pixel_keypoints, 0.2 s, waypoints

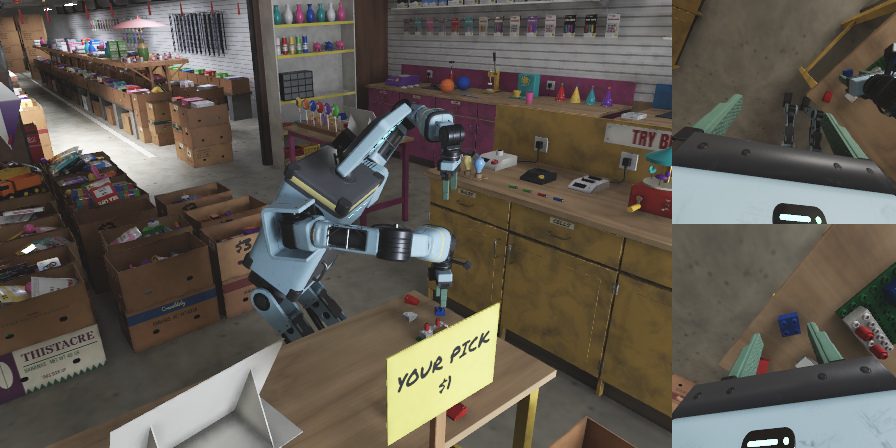R 361 255 1777, 5 92 38, 0 38 -92, 62. L 415 -121 1883, 5 92 38, -42 36 -83, 110. Base. Camera 984, -4 -92 -38

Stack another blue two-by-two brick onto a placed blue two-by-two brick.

R604565499 L613402500607458500616441500 B500500500
